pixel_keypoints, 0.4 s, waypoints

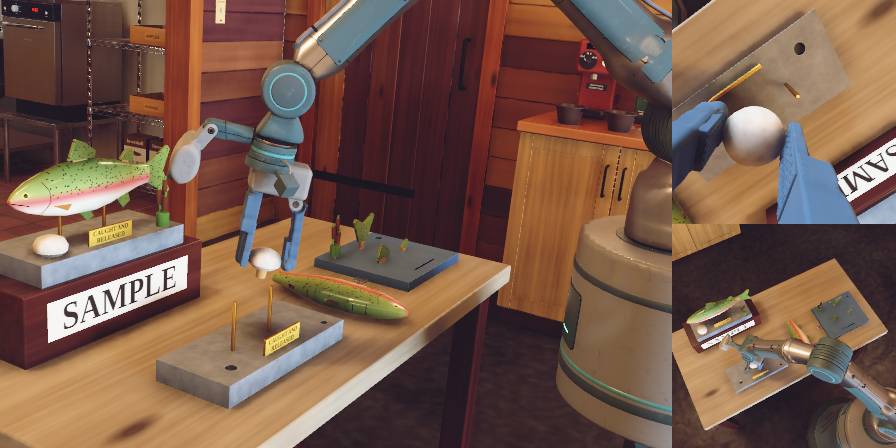R -127 47 1184, -25 94 24, -96 -19 -21, 48. Base. Camera 547, 8 -96 -27

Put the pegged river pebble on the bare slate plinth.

R407468435407598435364585435 B500500500
